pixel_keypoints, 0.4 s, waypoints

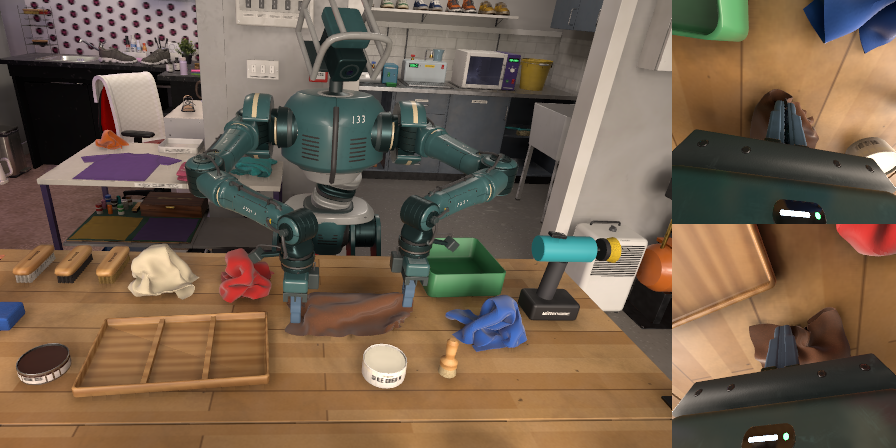R -85 193 966, -6 90 42, -3 -42 90, 0. L 155 166 1008, -6 90 43, 3 43 -90, 3. Base. Camera 604, 6 -90 -43

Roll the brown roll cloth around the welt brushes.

R460560499458638499458629499 L576541499570615503568609497 B500500500
